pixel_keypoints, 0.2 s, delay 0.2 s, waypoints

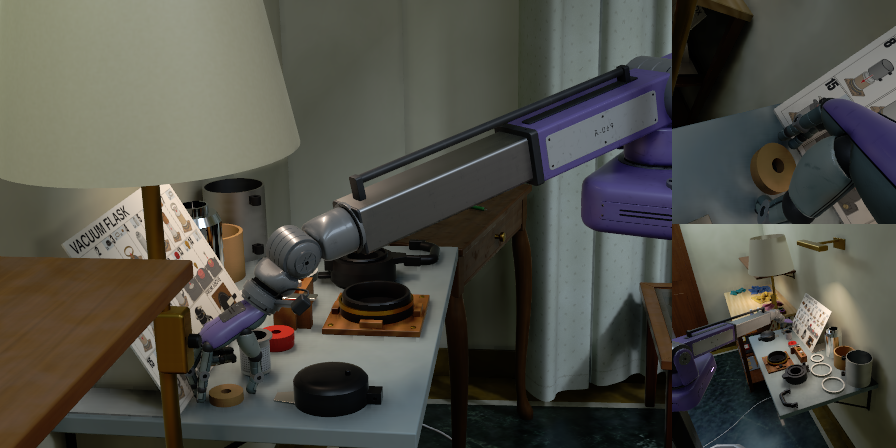R -166 248 1576, -1 96 27, -94 8 -33, 64, tips 15 8 122, 24 87 123, 6 87 123, -9 31 78, -19 32 70. Base. Camera 694, -4 -96 -28

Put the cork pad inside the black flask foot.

R388632500412739499366748501t500504500i500493500m500492500r500500499l500500500 B500500500
